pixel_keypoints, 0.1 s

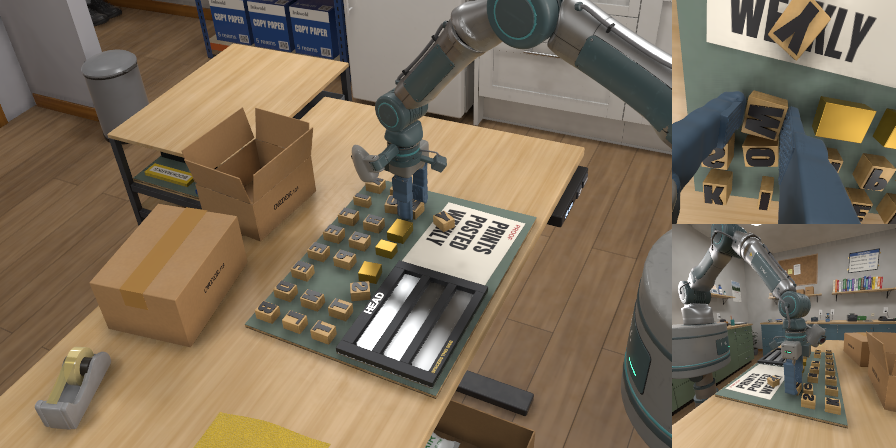R 147 -27 1552, 10 78 62, -59 55 -59, 40. Base. Camera 982, -10 -78 -62

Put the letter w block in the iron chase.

R567408500576470498562489502 B500500500
